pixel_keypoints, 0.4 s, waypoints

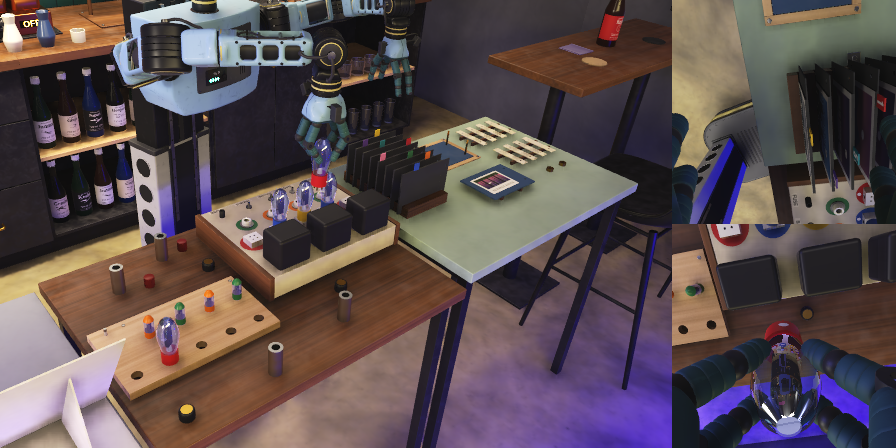R -30 -147 1346, -7 84 53, 86 -22 47, 17, tips 20 -15 128, 19 18 130, -19 17 130, -19 -16 130. L 153 -400 1842, -7 84 54, 54 49 -69, 112, tips 19 66 131, 19 -66 131, -19 -66 131, -19 66 131. Base. Camera 952, 7 -84 -54

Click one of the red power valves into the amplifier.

R520300605512376603520372598t498533478i500450451m500449451r500549452 L557227500566301500539278500 B500500500
